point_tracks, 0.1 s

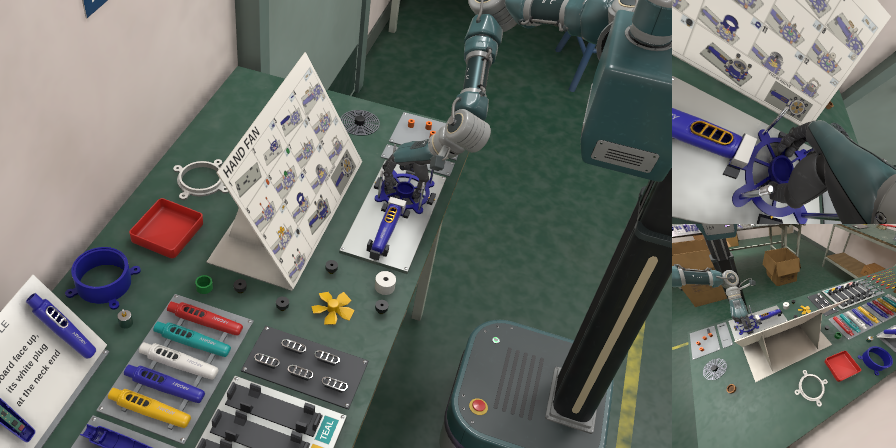R 152 -82 1740, -9 72 69, -87 -39 29, 45, tips 16 15 125, 24 75 126, 6 76 126, -10 41 59, -22 40 53. Base. Camera 1963, 5 -69 -72
0: (411.4, 144.1, 1.657)
1: (416.0, 192.0, 1.730)
2: (389.8, 181.0, 1.749)
3: (0.016, 0.015, 0.125)
4: (0.024, 0.075, 0.126)
5: (0.006, 0.076, 0.126)
6: (-0.010, 0.041, 0.059)
7: (-0.022, 0.040, 0.053)
base: (0.000, 0.000, 0.000)

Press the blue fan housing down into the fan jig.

0: (411.3, 144.1, 1.657)
1: (415.9, 192.0, 1.730)
2: (389.8, 181.1, 1.749)
3: (0.015, 0.017, 0.125)
4: (0.023, 0.076, 0.125)
5: (0.006, 0.077, 0.126)
6: (-0.010, 0.041, 0.064)
7: (-0.022, 0.039, 0.056)
